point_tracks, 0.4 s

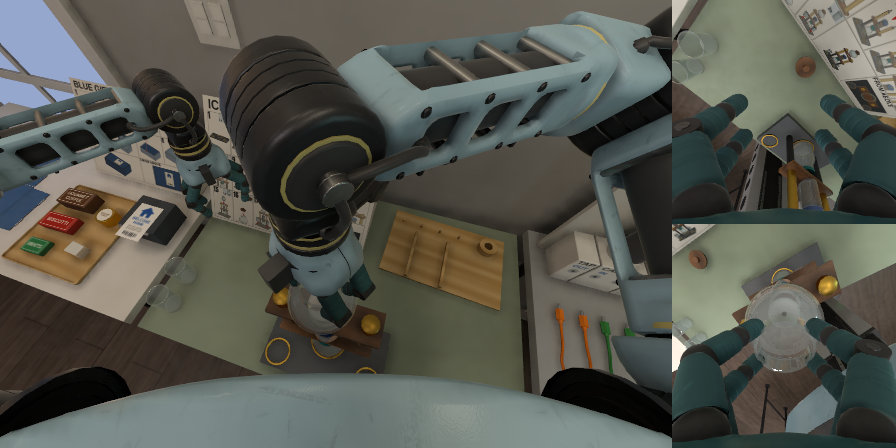R -18 72 320, 0 53 85, 72 59 -37, 35, tips 19 -25 130, 19 27 131, -19 29 131, -19 -27 131. L -238 -55 558, 0 53 85, 87 -42 27, 62, tips 19 39 131, 19 -39 131, -19 -39 131, -19 39 131. Base. Head 0 58. Camera 1496, 0 -53 -85
0: (313.1, 232.2, 0.219)
1: (304.5, 267.1, 0.331)
2: (336.3, 297.5, 0.310)
3: (0.019, -0.025, 0.130)
4: (0.019, 0.027, 0.131)
5: (-0.019, 0.029, 0.131)
6: (-0.019, -0.027, 0.131)
10: (197.4, 154.4, 0.456)
11: (241.1, 189.4, 0.569)
12: (203.1, 204.8, 0.547)
13: (0.019, 0.039, 0.131)
14: (0.019, -0.039, 0.131)
15: (-0.019, -0.039, 0.131)
16: (-0.019, 0.039, 0.131)
base: (0.000, 0.000, 0.000)
head: (0.001, 1.012)

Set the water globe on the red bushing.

0: (313.4, 237.5, 0.227)
1: (308.7, 273.6, 0.336)
2: (331.6, 295.6, 0.321)
3: (0.018, -0.009, 0.125)
4: (0.019, 0.002, 0.122)
5: (-0.019, 0.003, 0.122)
6: (-0.019, -0.003, 0.122)
10: (197.4, 154.4, 0.456)
11: (241.2, 189.4, 0.569)
12: (202.9, 204.9, 0.546)
14: (0.019, -0.040, 0.131)
head: (-0.001, 1.010)
